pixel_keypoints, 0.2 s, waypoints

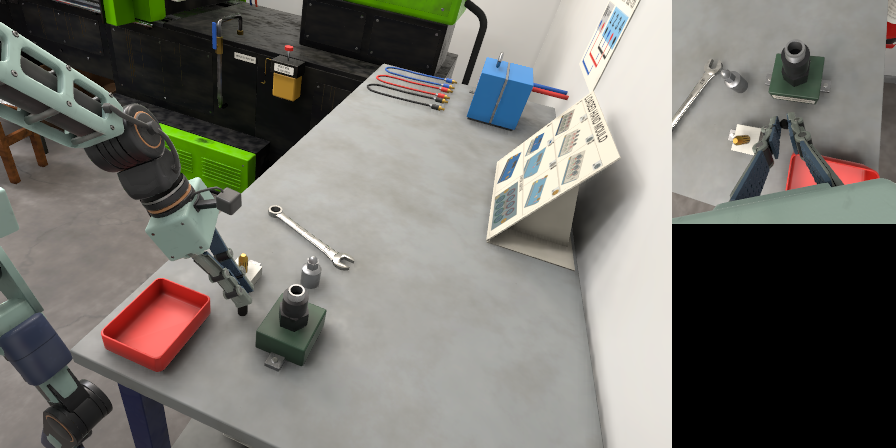R -150 102 674, 35 72 59, 6 62 -78, 14. Camera 1413, 14 -79 -60

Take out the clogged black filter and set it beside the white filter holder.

R362515500404589492403603508
